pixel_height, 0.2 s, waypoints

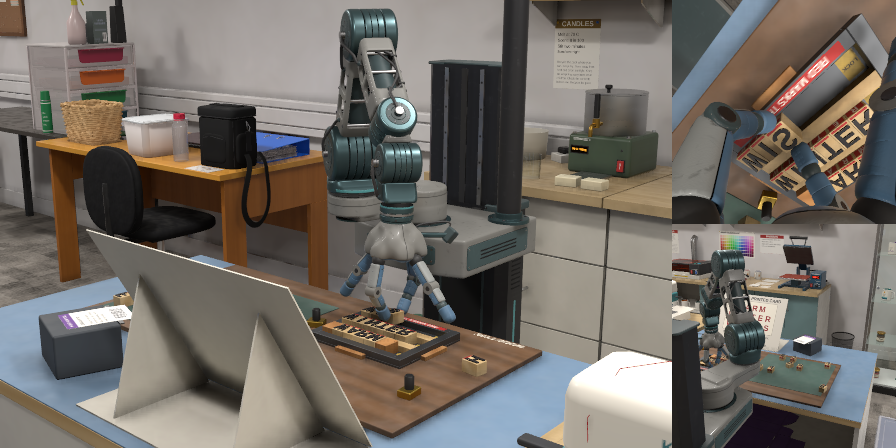R 98 533 1528, -2 100 -4, -68 -4 -73, 29, tips 0 -24 158, 120 0 142, 0 24 158, -116 0 145. Base. Camera 585, 0 24 97, 100 1 0

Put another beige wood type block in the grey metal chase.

R391309048505500495485t500502499i500500500m500495499r500500500 B500500500
